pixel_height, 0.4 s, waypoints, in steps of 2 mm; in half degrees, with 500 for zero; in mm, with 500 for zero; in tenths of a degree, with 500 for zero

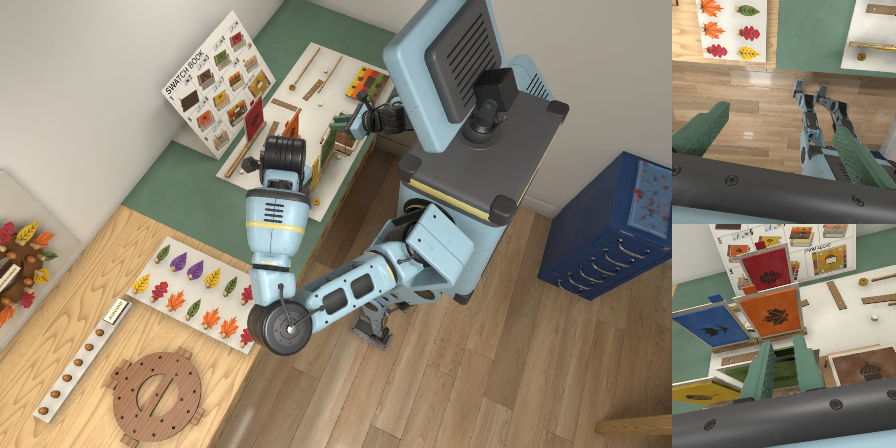R 64 1099 913, -76 54 35, 42 0 91, 21. L -52 891 486, 0 100 0, 55 0 83, 110. Base. Camera 2120, 5 89 45, 100 -6 0

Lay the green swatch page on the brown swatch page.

R341113514473500490479 L289209614 B500500500
